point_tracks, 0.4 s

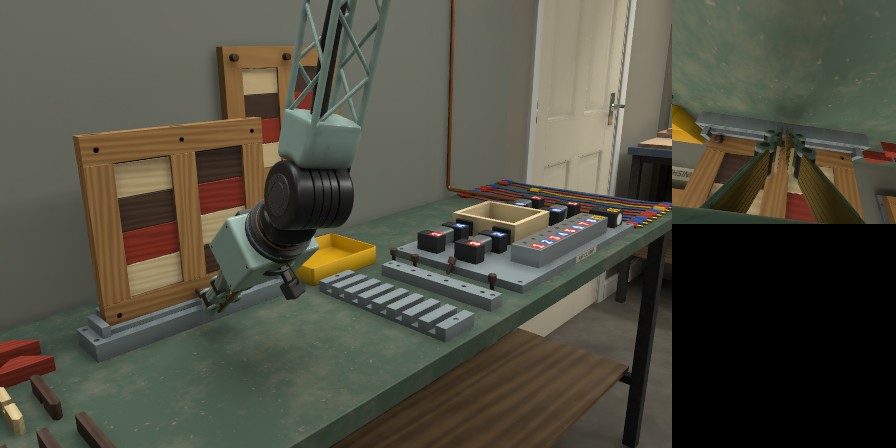R -200 129 933, -49 49 72, -73 22 -64, 7. Base. Camera 412, -3 -96 -28
0: (242.1, 269.5, 0.847)
1: (222.3, 297.6, 0.942)
2: (208.4, 302.5, 0.925)
base: (0.000, 0.000, 0.000)

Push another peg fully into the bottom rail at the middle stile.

0: (233.2, 261.3, 0.863)
1: (216.1, 293.1, 0.956)
2: (201.4, 298.1, 0.938)
base: (0.000, 0.000, 0.001)
